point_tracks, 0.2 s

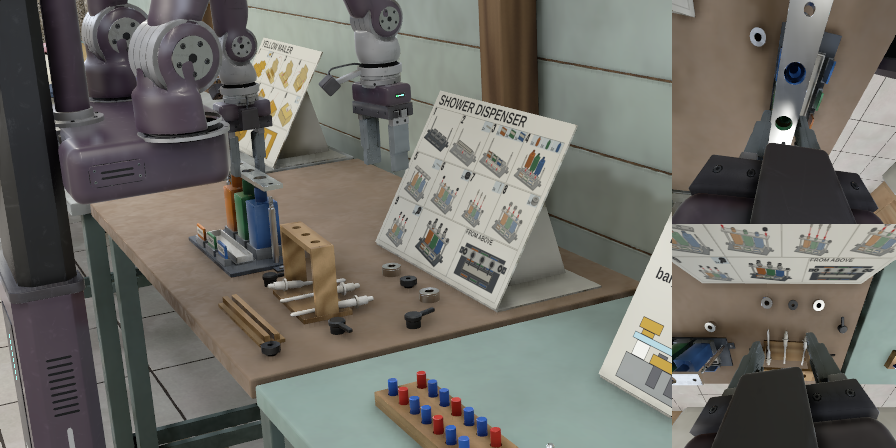R 79 -103 1781, 8 96 28, 57 19 -80, 62. L -161 -103 2040, 8 96 28, -92 18 -36, 36. Base. Camera 615, -7 -96 -28
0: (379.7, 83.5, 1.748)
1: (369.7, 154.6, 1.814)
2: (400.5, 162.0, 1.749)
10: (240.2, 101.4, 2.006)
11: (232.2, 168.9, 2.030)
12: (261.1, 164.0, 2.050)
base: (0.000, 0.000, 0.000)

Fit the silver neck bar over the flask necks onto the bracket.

0: (380.1, 83.6, 1.748)
1: (370.1, 154.8, 1.814)
2: (400.9, 162.2, 1.749)
10: (239.3, 102.2, 2.007)
11: (240.5, 168.1, 2.037)
12: (250.9, 166.3, 2.044)
